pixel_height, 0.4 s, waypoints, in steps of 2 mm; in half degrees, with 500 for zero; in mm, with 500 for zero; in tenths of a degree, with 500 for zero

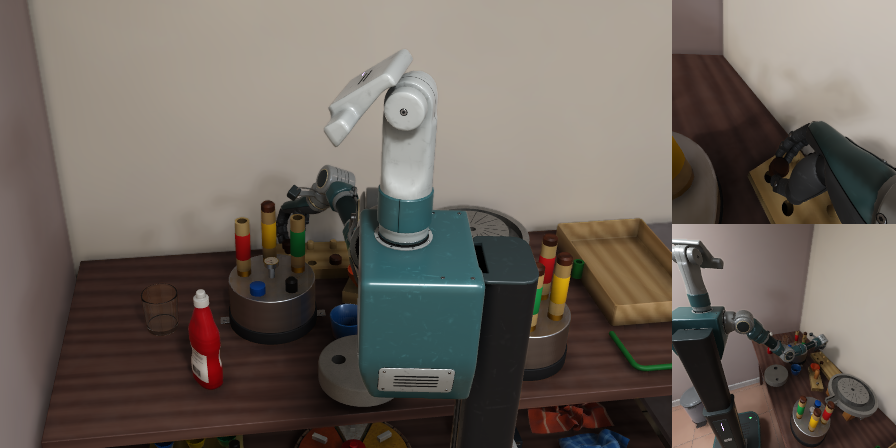R -105 1093 1764, -19 97 -15, -61 0 79, 23, tips 15 26 124, 24 65 126, 6 65 125, -10 41 57, -22 41 51. Base. Camera 2010, 0 51 86, 100 -1 0

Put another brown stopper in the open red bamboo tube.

R286202511500509501485t502518495i499490497m500492497r500501499l500500499 B500500500
